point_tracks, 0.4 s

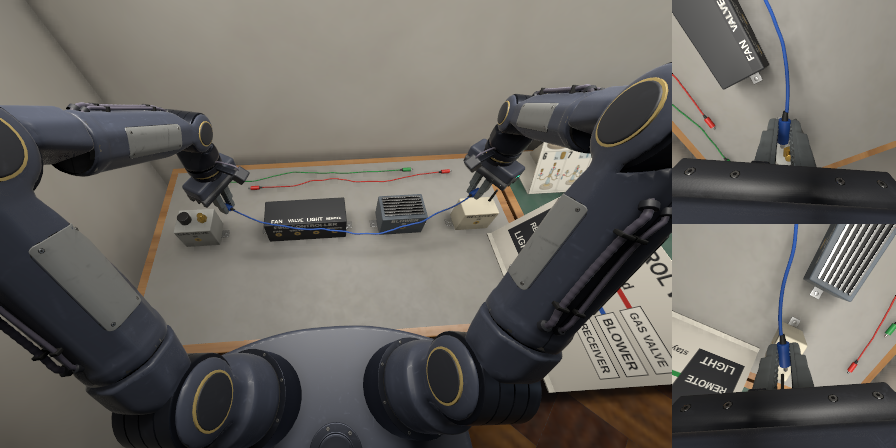R 346 -81 724, 0 52 85, -58 -69 43, 13. L -263 -44 702, 0 53 85, -45 76 -47, 13. Base. Head -4 58. Camera 1572, 0 -53 -85
0: (497.2, 155.2, 0.622)
1: (479.7, 194.5, 0.717)
2: (469.4, 186.0, 0.731)
10: (206.9, 170.5, 0.600)
11: (221.2, 209.5, 0.694)
12: (229.7, 199.7, 0.709)
base: (0.000, 0.000, 0.000)
head: (-0.068, 1.014)

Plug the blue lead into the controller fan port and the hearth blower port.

0: (494.1, 170.4, 0.619)
1: (475.6, 205.6, 0.718)
2: (468.0, 201.5, 0.724)
10: (212.8, 185.9, 0.598)
11: (226.9, 220.6, 0.695)
12: (233.8, 215.6, 0.703)
head: (-0.066, 1.012)
